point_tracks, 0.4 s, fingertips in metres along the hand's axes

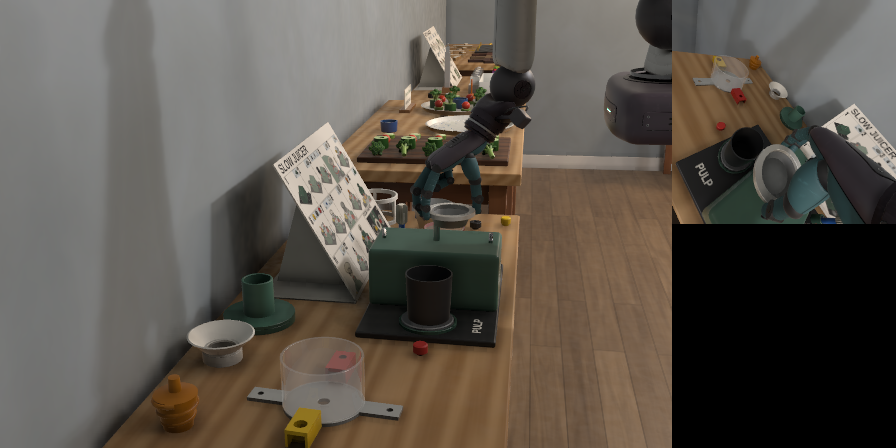R 199 -26 1400, 3 95 30, -98 9 -18, 79, tips 15 -1 125, 24 93 126, 6 93 125, -10 43 56, -22 42 51. Base. Camera 603, -3 -95 -30
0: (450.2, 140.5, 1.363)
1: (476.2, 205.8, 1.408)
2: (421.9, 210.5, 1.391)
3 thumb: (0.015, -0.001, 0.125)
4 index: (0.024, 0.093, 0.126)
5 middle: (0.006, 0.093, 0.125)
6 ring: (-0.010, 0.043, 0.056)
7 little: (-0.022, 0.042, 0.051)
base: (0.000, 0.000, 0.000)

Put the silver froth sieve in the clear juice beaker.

0: (445.6, 127.3, 1.473)
1: (467.3, 189.3, 1.510)
2: (422.7, 191.0, 1.510)
3 thumb: (0.016, 0.013, 0.126)
4 index: (0.023, 0.086, 0.126)
5 middle: (0.006, 0.086, 0.125)
6 ring: (-0.011, 0.043, 0.055)
